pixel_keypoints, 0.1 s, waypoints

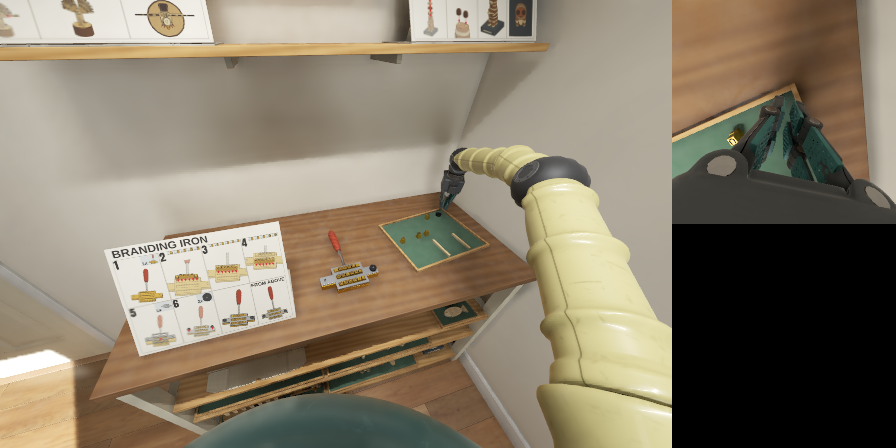R 506 -94 1050, 3 71 71, 95 20 -24, 10. Base. Camera 663, 0 -77 -64

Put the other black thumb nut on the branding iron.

R615436499600468497613469498 B500500500
